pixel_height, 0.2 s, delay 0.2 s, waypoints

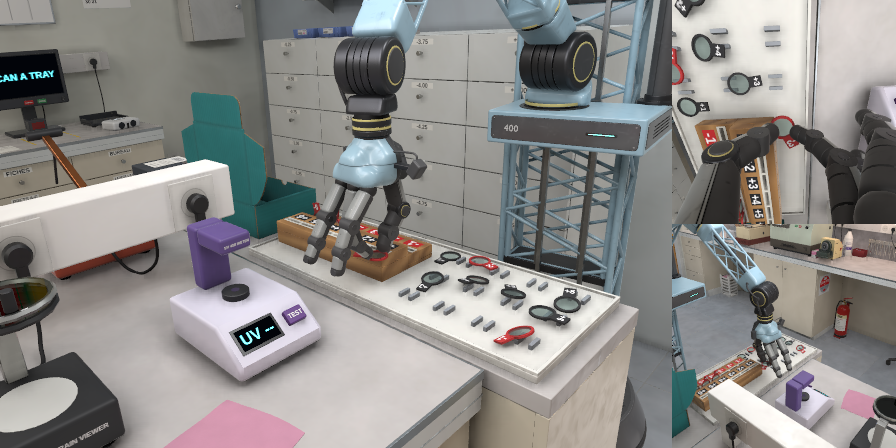R 46 337 806, 0 100 -1, -79 -1 -61, 13, tips 0 -19 176, 30 100 173, 0 18 179, -30 107 171. Camera 430, -2 35 94, 100 5 0

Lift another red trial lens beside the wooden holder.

R376233102500430500487t500505498i500500500m500491497r500500500
